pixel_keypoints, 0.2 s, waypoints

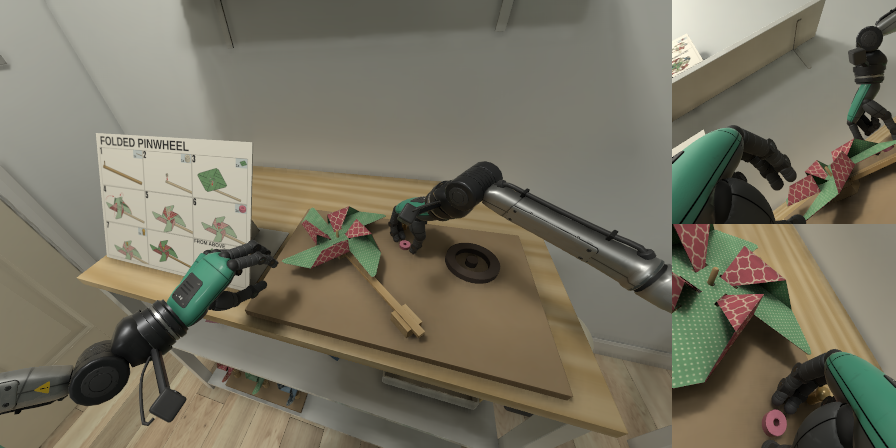R 157 40 570, 7 77 64, -44 -55 71, 31, tips 14 23 125, 24 70 126, 6 70 126, -10 40 66, -21 39 60. L -124 85 437, 54 4 84, -32 93 16, 30, tips 15 -24 124, 24 -69 125, 6 -69 125, -10 -40 66, -21 -39 59. Base. Head 17 26. Camera 439, -7 -77 -64

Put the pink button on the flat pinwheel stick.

R575459501574533509563517493t501507500i500494500m500494500r500500499l500500500 L358589501425590500431555502t500501500i500500500m500500500r500500500l500500500 B500500500
